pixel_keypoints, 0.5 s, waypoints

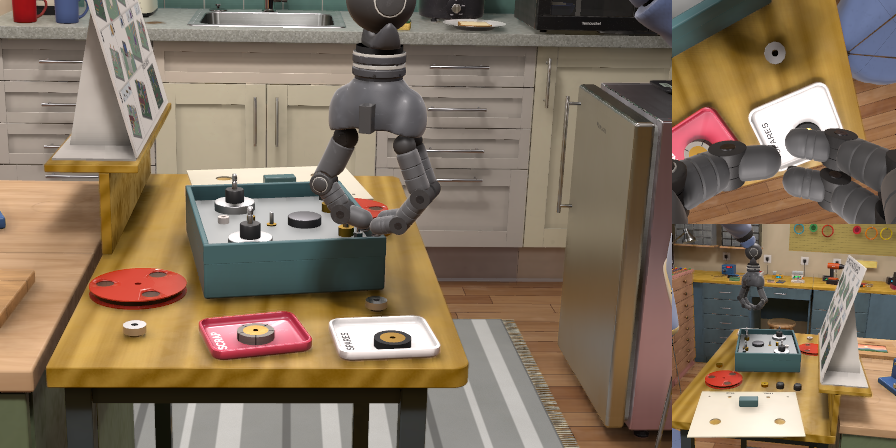R 44 5 1297, -2 96 29, 95 11 -29, 1, tips 0 -14 159, 15 10 160, -15 10 160. Base. Camera 512, 2 -96 -29

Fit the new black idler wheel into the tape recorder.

R553409491520557491578562492t500478500i500524500m500524500 B500500500
